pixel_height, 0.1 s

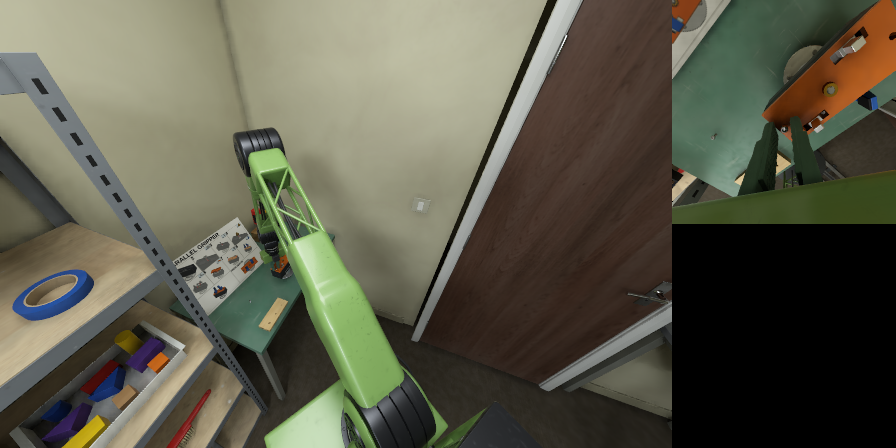R -315 907 785, -2 100 -2, 79 3 61, 18. Base. Camera 1002, 0 61 79, 100 0 0

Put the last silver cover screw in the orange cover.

R273267109500500500500 B500500500
